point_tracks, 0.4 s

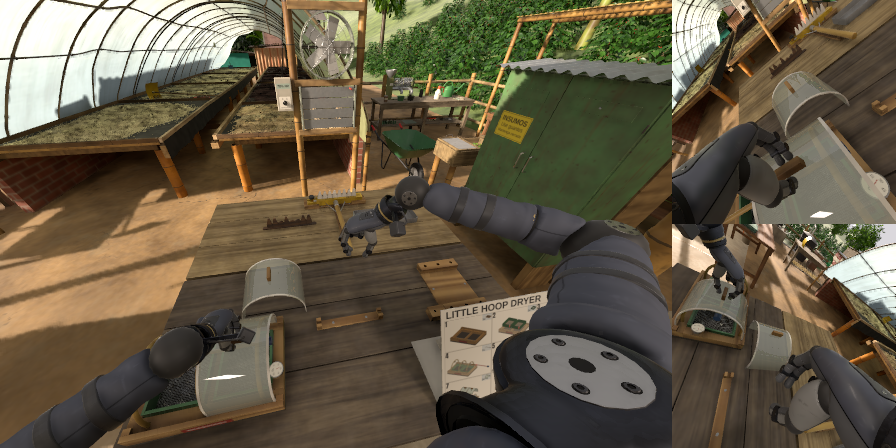R 59 75 615, -1 78 62, -96 -18 22, 29, tips 15 25 124, 24 69 126, 6 69 125, -10 40 66, -22 39 59. L -263 294 573, 1 77 63, 20 62 -76, 22, tips 15 -28 124, 24 -65 125, 7 -65 125, -10 -41 60, -22 -40 54. Base. Head -28 38. Camera 775, 0 -78 -62
0: (359.6, 215.4, 0.540)
1: (365.1, 252.3, 0.610)
2: (347.7, 248.7, 0.621)
3: (0.015, 0.025, 0.124)
4: (0.024, 0.069, 0.126)
5: (0.006, 0.069, 0.125)
6: (-0.010, 0.040, 0.066)
7: (-0.022, 0.039, 0.059)
10: (215.6, 313.6, 0.497)
11: (230.6, 346.4, 0.557)
12: (233.2, 329.9, 0.588)
13: (0.015, -0.028, 0.124)
14: (0.024, -0.065, 0.125)
15: (0.007, -0.065, 0.125)
16: (-0.010, -0.041, 0.060)
17: (-0.022, -0.040, 0.054)
base: (0.000, 0.000, 0.000)
head: (-0.497, 0.672)

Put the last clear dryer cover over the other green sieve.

0: (359.6, 215.4, 0.540)
1: (365.1, 252.3, 0.610)
2: (347.8, 248.6, 0.621)
5: (0.006, 0.068, 0.125)
7: (-0.021, 0.039, 0.059)
10: (212.6, 309.6, 0.486)
11: (228.2, 343.9, 0.545)
12: (231.1, 326.4, 0.578)
13: (0.015, -0.027, 0.124)
14: (0.024, -0.067, 0.125)
15: (0.006, -0.067, 0.125)
16: (-0.010, -0.040, 0.065)
17: (-0.022, -0.040, 0.059)
